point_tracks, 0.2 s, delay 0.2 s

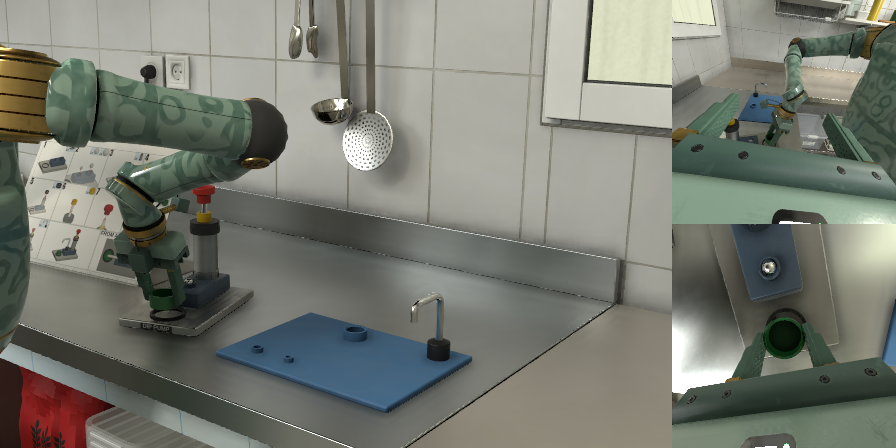R -293 119 1535, 11 83 54, 93 9 -34, 49. L -497 -195 1588, 80 22 -57, -61 30 -74, 110. Base. Camera 546, 1 -97 -24
0: (147.0, 234.8, 1.470)
1: (145.6, 290.6, 1.546)
2: (180.7, 295.5, 1.523)
10: (12.9, 102.7, 1.656)
11: (21.4, 120.3, 1.540)
12: (83.2, 105.1, 1.636)
base: (0.000, 0.000, 0.000)

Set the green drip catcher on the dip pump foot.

0: (150.2, 242.0, 1.478)
1: (149.3, 297.2, 1.554)
2: (182.9, 302.0, 1.532)
10: (13.0, 102.7, 1.656)
11: (21.6, 120.4, 1.541)
12: (83.3, 105.1, 1.636)
